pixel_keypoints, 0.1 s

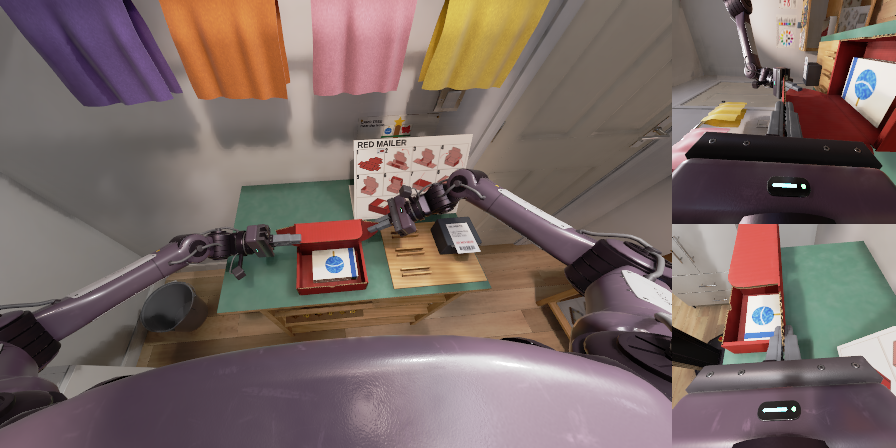R 111 11 693, -81 37 46, -9 -84 53, 2. L -107 42 616, 100 -8 5, -1 50 87, 2. Base. Head -5 56. Camera 1587, 0 -56 -83

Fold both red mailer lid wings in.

R572481500535506504534501496 L415525494461529518458511468 B500500500
